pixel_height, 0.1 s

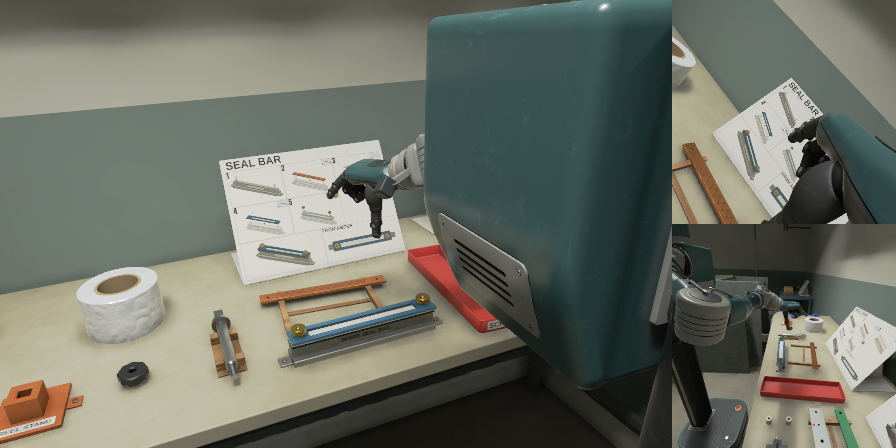R 16 299 796, -26 88 39, -68 -45 58, 72, tips 15 -12 123, 15 105 124, 6 43 75, -10 40 66, -22 39 60. Camera 526, -2 37 93, 100 5 0

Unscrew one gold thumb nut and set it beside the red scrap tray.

R378234180474529495501t500500500i500500501m500501500r500500500l500500500
